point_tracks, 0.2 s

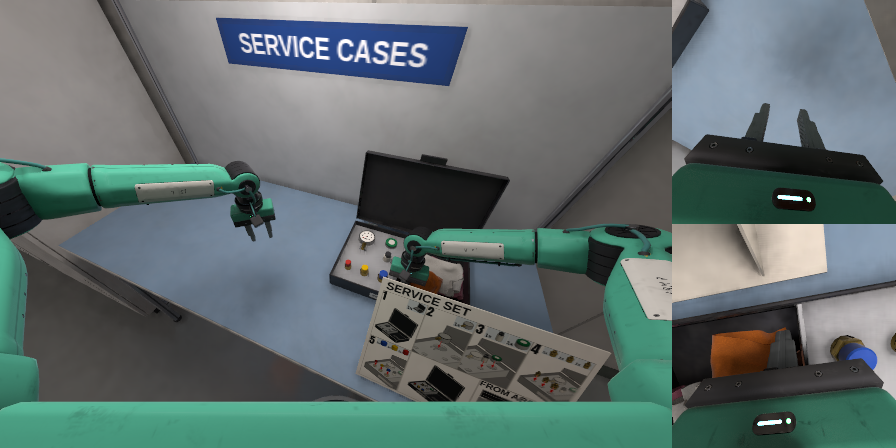R 218 230 749, -11 86 50, -93 -26 26, 0. L -233 34 700, 0 69 72, -96 21 -20, 41. Base. Head 0 46. Camera 719, 0 -70 -72
0: (409.9, 264.0, 0.689)
1: (403.2, 292.7, 0.746)
2: (397.2, 290.7, 0.751)
10: (250.4, 205.3, 0.614)
11: (250.6, 236.1, 0.694)
12: (270.5, 231.9, 0.707)
base: (0.000, 0.000, 0.000)
head: (0.000, 0.798)

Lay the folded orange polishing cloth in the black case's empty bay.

0: (409.8, 264.1, 0.690)
1: (403.1, 292.8, 0.747)
2: (397.1, 290.8, 0.752)
10: (250.5, 205.2, 0.614)
11: (250.7, 236.1, 0.695)
12: (270.6, 231.9, 0.707)
head: (0.001, 0.798)
